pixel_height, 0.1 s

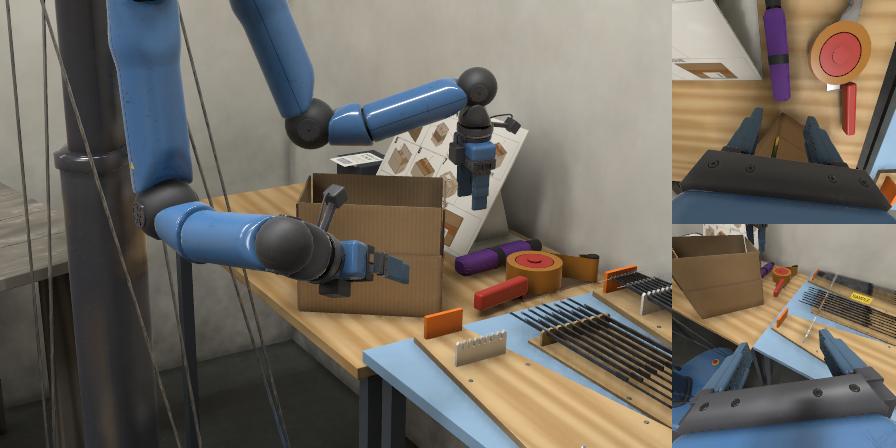R 50 588 1411, 52 48 71, 85 -25 -46, 94. L 265 649 1953, 1 99 10, 30 9 -95, 58. Base. Camera 821, 0 34 94, 100 0 0

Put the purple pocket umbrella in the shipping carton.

R370279225 L471199165 B500500500
